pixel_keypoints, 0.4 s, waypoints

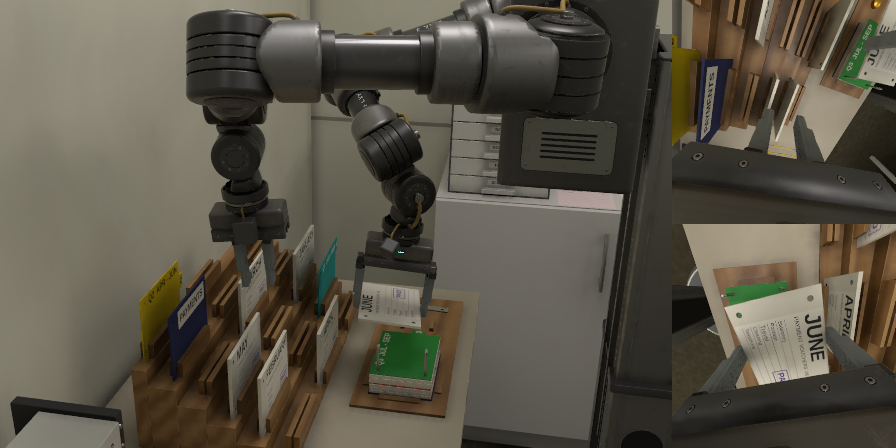R 93 137 1474, -12 93 34, -99 -14 2, 104. L -120 82 1327, 10 91 41, 99 -5 -13, 28. Base. Camera 830, 0 -92 -38

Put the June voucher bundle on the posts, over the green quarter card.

R573544500604644497537633510 L411522516428629511399625513 B500500500
